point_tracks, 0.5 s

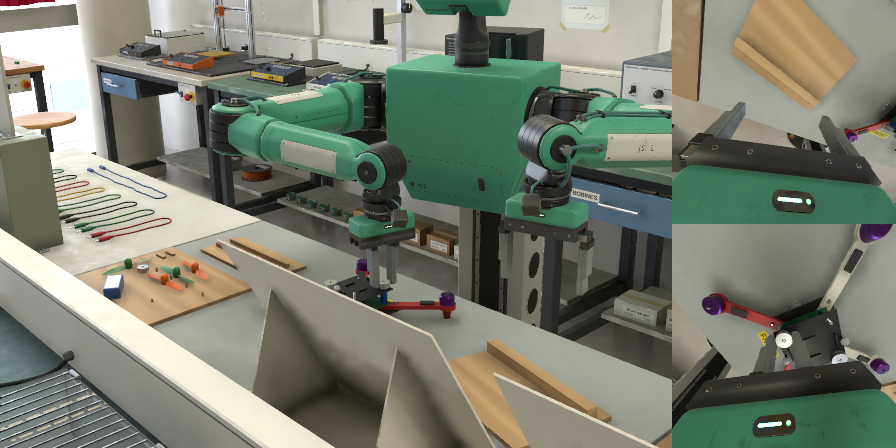R 85 98 1523, 4 94 33, -89 18 -41, 24. L 312 80 1270, 4 94 33, -79 -17 58, 110. Base. Camera 680, -4 -94 -33
0: (380.8, 214.4, 1.483)
1: (392.6, 274.7, 1.532)
2: (371.6, 279.8, 1.514)
10: (545.7, 200.5, 1.230)
11: (503.1, 267.6, 1.308)
12: (583.9, 285.6, 1.232)
base: (0.000, 0.000, 0.000)

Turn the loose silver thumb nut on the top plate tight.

0: (380.5, 214.5, 1.482)
1: (389.8, 279.5, 1.511)
2: (373.9, 275.1, 1.533)
10: (545.6, 200.4, 1.230)
11: (503.0, 267.5, 1.308)
12: (583.8, 285.4, 1.232)
